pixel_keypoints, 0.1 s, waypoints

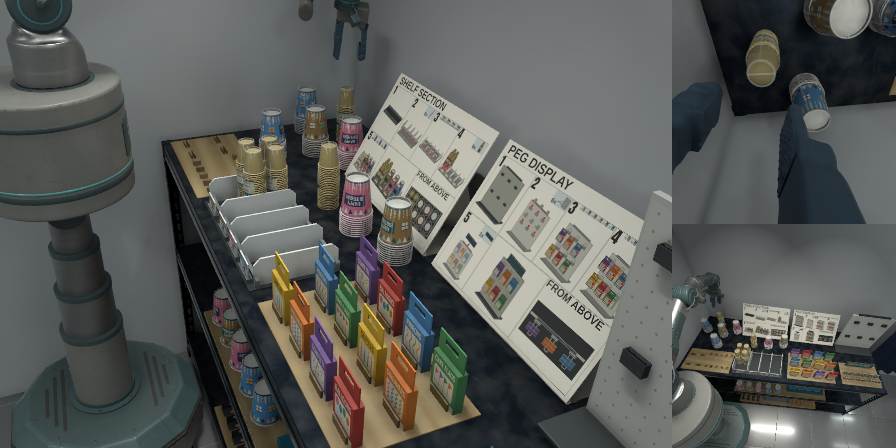R 10 -474 1766, -14 74 66, -99 -10 -11, 52. Base. Camera 746, 2 -86 -51

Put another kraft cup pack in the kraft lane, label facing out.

R509184500515248500490243500 B503515499
